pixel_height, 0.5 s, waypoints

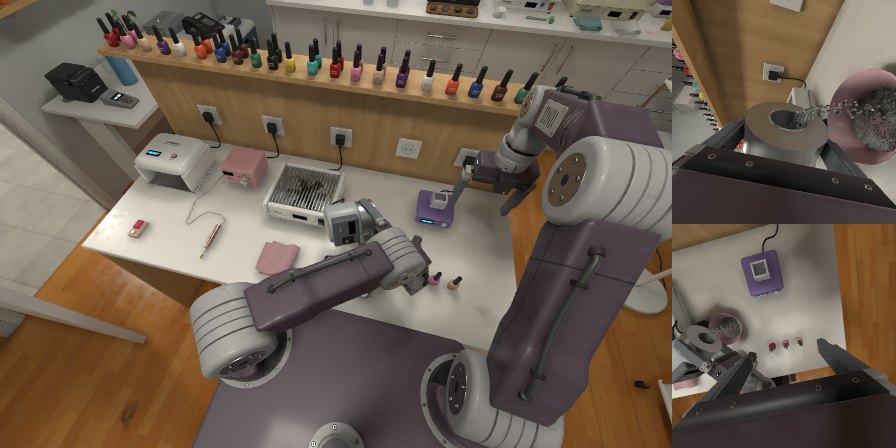R 346 543 403, 0 100 0, 97 0 -25, 110. L 84 732 499, -45 16 88, 2 98 -17, 106. Camera 875, 0 84 54, 100 0 0

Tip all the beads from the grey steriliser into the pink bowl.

R478204332500500500500 L363215143497502514490
